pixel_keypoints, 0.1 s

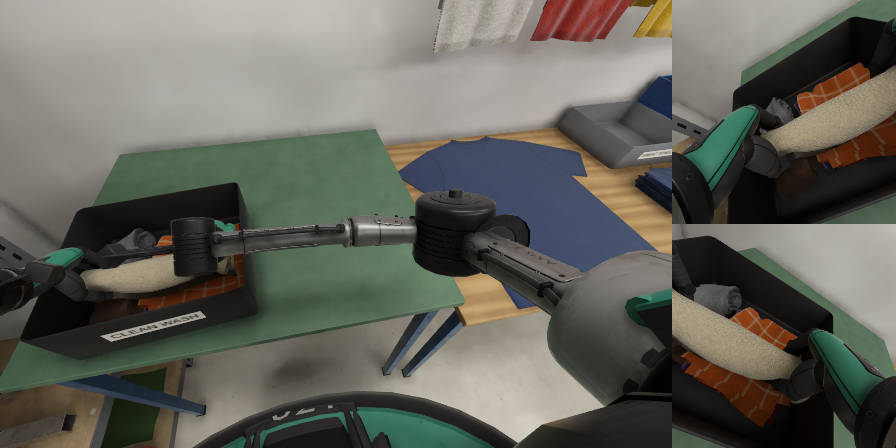R -255 76 539, -18 65 74, -27 -76 59, 16, tips 17 28 124, 24 59 125, 7 59 125, -10 41 59, -21 41 54. L -427 115 503, 16 57 81, 28 76 -59, 17, tips 14 -28 124, 24 -60 126, 6 -60 125, -10 -42 59, -21 -41 53. Base. Head -11 49. Camera 1411, 1 -64 -77

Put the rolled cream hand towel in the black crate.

R362500511374564517374551501t499507498i499496499m500497499r500499500l500499500 L210547512274599519276583501t501493499i499503499m500503499r500500500l500501500 B500500500
